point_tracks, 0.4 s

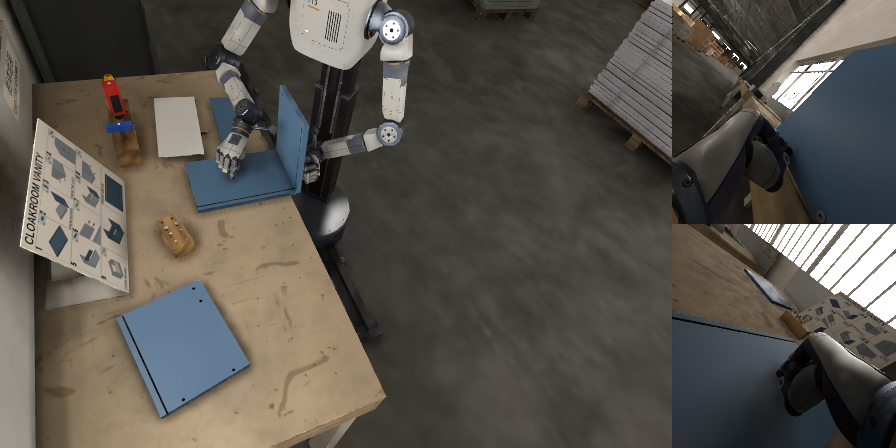R -351 -164 1387, -25 85 46, -19 42 -89, 0, tips 21 44 80, 17 51 125, 6 44 75, -10 41 66, -23 39 60. L -146 -187 1464, -73 37 -58, -69 -41 60, 0, tips 21 -44 80, 17 -47 124, 6 -44 75, -10 -40 66, -22 -39 60. Base. Camera 1888, 16 -63 -76
0: (236.2, 141.0, 1.331)
1: (232.3, 173.6, 1.396)
2: (229.9, 175.5, 1.378)
3: (0.021, 0.044, 0.080)
4: (0.017, 0.051, 0.125)
5: (0.006, 0.044, 0.075)
6: (-0.010, 0.041, 0.066)
7: (-0.023, 0.039, 0.060)
10: (319.2, 161.2, 1.533)
11: (292.2, 169.6, 1.470)
12: (295.7, 171.5, 1.458)
13: (0.021, -0.044, 0.080)
14: (0.017, -0.047, 0.124)
15: (0.006, -0.044, 0.075)
16: (-0.010, -0.040, 0.066)
17: (-0.022, -0.039, 0.060)
base: (0.000, 0.000, 0.000)

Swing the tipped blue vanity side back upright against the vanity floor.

0: (232.6, 142.7, 1.329)
1: (228.9, 175.1, 1.394)
2: (226.4, 177.1, 1.376)
3: (0.022, 0.045, 0.081)
4: (0.016, 0.055, 0.125)
5: (0.006, 0.043, 0.075)
6: (-0.010, 0.040, 0.067)
10: (316.2, 162.1, 1.527)
11: (289.0, 170.6, 1.464)
12: (292.4, 172.5, 1.452)
14: (0.017, -0.049, 0.125)
15: (0.006, -0.043, 0.075)
17: (-0.022, -0.039, 0.059)
